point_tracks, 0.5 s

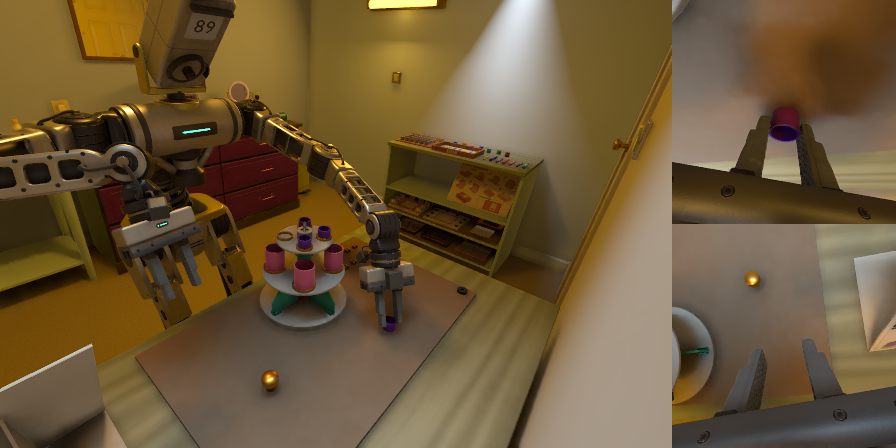R -258 103 546, 29 94 21, -59 34 -73, 37. L 120 210 722, 9 99 6, 95 -10 31, 28. Base. Camera 547, 6 -89 -46
0: (151.8, 217.0, 0.521)
1: (196.0, 276.5, 0.567)
2: (164.4, 292.8, 0.525)
10: (384.9, 264.4, 0.714)
11: (398.7, 315.9, 0.729)
12: (379.4, 320.0, 0.714)
base: (0.000, 0.000, 0.000)

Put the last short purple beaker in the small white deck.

0: (151.8, 216.8, 0.521)
1: (196.0, 276.3, 0.567)
2: (164.4, 292.6, 0.525)
10: (391.2, 223.2, 0.671)
11: (403.1, 279.9, 0.682)
12: (382.9, 281.8, 0.673)
